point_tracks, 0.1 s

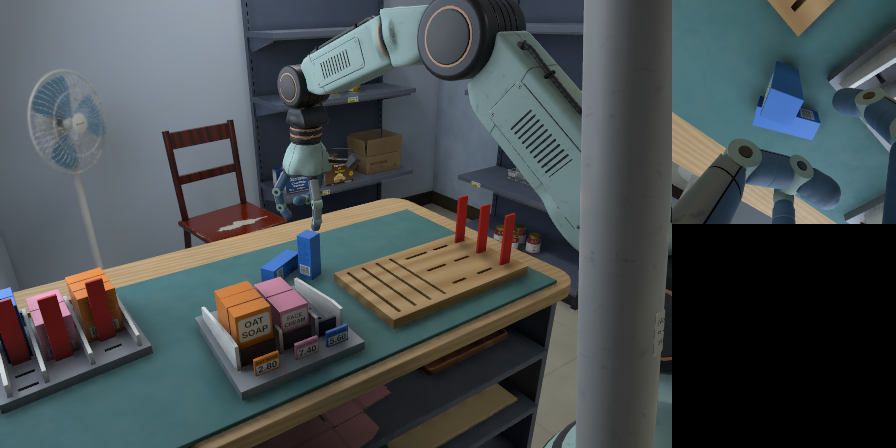R -55 -20 976, 1 91 42, -67 31 -68, 64, tips 0 28 103, 42 24 147, -38 21 147. Base. Camera 1378, -3 -92 -40
0: (305.8, 155.1, 0.926)
1: (322.0, 207.0, 1.005)
2: (292.4, 219.6, 0.948)
3: (0.000, 0.028, 0.103)
4: (0.042, 0.024, 0.147)
5: (-0.038, 0.021, 0.147)
base: (0.000, 0.000, 0.000)

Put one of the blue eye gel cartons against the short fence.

0: (308.6, 158.7, 0.946)
1: (323.5, 209.1, 1.026)
2: (298.3, 222.8, 0.963)
3: (0.000, 0.029, 0.102)
5: (-0.037, 0.021, 0.146)
